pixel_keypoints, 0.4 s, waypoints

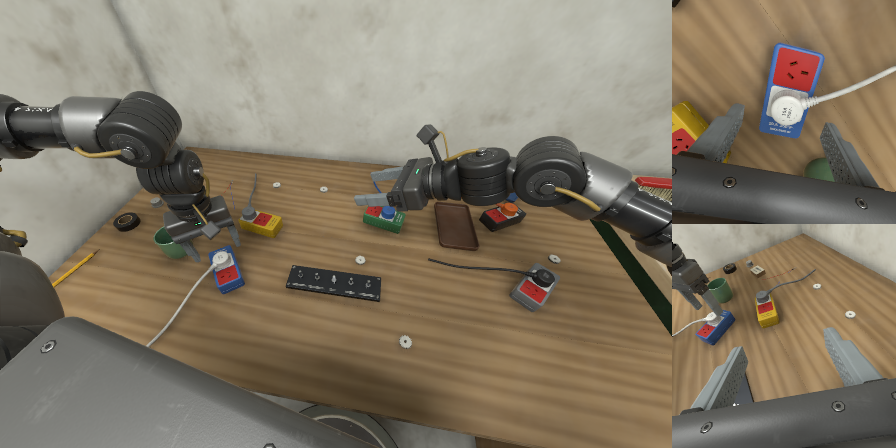R 70 -76 532, -80 0 60, 46 -65 61, 78. L -270 54 573, 0 67 74, -88 36 -32, 78. Base. Head 19 47. Camera 544, 0 -68 -74

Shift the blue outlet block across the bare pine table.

R590436500523465500541426500 L370507600367567587407543583 B500500500
